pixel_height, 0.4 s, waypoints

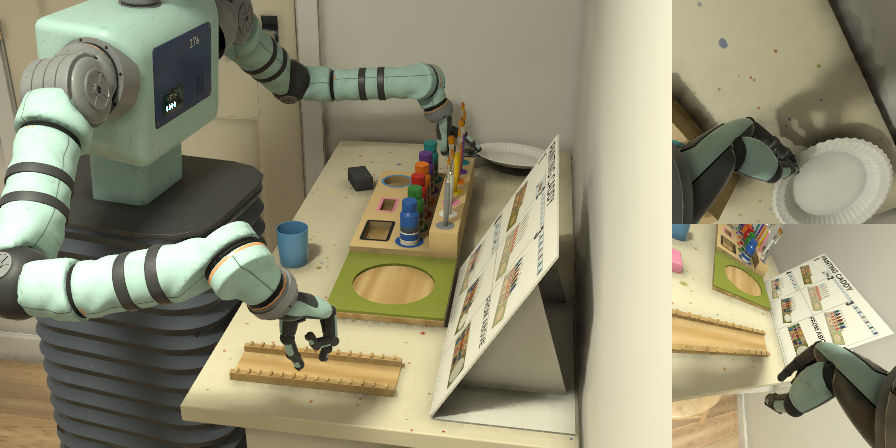R -55 658 961, 0 100 0, 87 0 50, 12, tips 13 22 104, 13 56 106, 5 36 62. L 282 738 1857, 90 44 0, 44 -89 10, 0, tips 13 -32 105, 17 -42 105, 4 -43 106. Base. Camera 780, -2 44 90, 100 3 0

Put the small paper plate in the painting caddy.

R310357122500500500499t500500500i500500500m500500500 L475085194497496485500t501488496i499507497m500504498 B500500500
